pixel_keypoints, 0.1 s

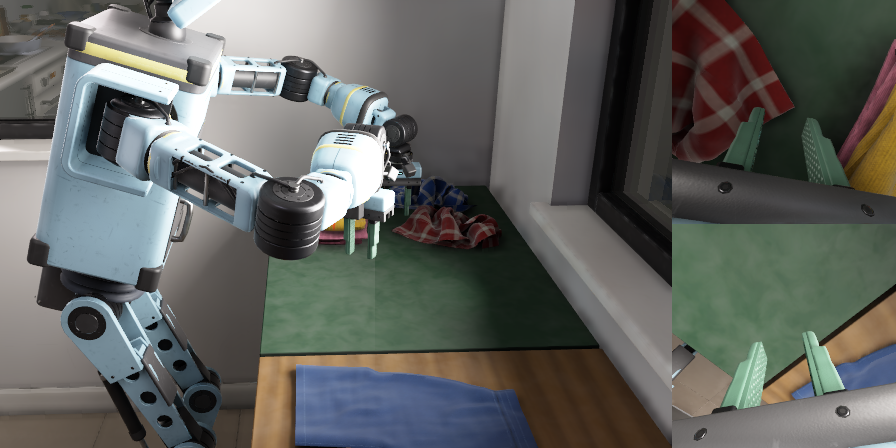R 47 48 1390, -1 93 38, 89 18 -42, 35. L 155 -35 1860, 0 93 38, -100 1 -1, 36. Base. Camera 1533, 0 -93 -38

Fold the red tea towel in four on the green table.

R525447500 L561422505549488505571488504 B500500500
